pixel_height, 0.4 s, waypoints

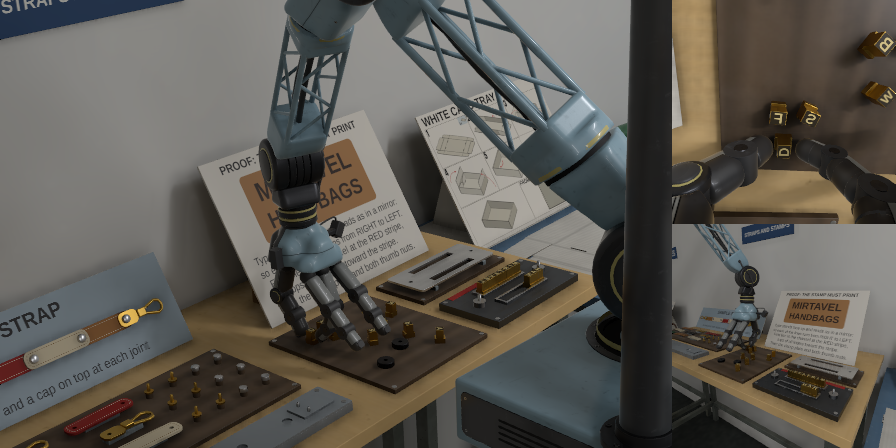R -90 780 1624, 4 100 -4, 75 -6 -66, 20, tips 0 -22 175, 30 125 157, 0 21 178, -30 123 159. Base. Camera 809, -2 35 94, 100 6 0

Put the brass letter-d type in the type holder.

R310325029501501500491t500505500i500500500m500496500r500502498 B500500500
